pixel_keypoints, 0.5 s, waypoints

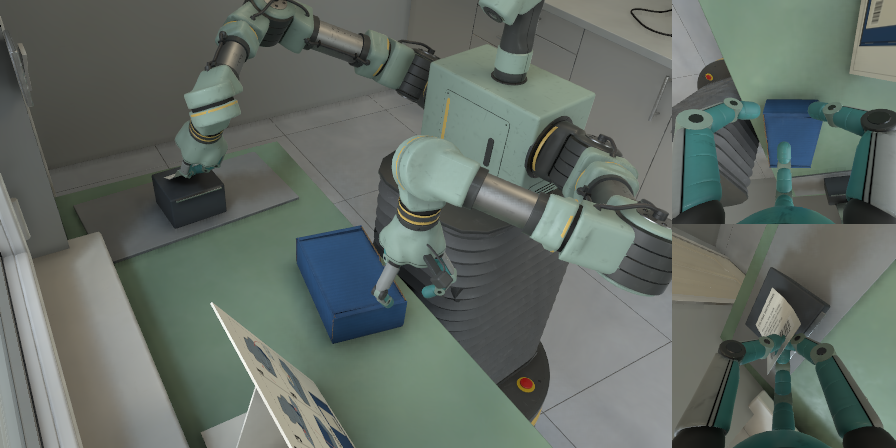R -281 -111 1225, -33 37 87, 45 87 -20, 0, tips 0 -11 145, 5 0 147, -5 1 147. L 103 100 954, -6 73 68, -64 49 -59, 59, tips 0 38 139, 32 -19 139, -32 -18 139. Base. Camera 839, 4 -78 -63

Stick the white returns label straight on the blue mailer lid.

R379317461364365460371381460t500510495i481492487m518492487 L577511500549617498580573501i501499501m500500500 B500500500
